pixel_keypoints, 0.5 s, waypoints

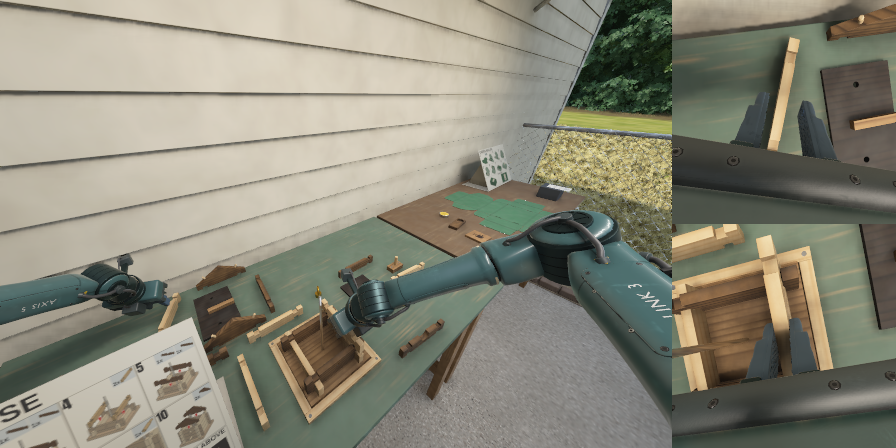R 14 261 592, -30 55 78, 80 -30 52, 13. L -510 226 640, -14 51 85, 96 -13 24, 32. Base. Head -7 30. Camera 601, 0 -87 -49

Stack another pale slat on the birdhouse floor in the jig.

R521632509501651513508645502 L295601500 B500500500
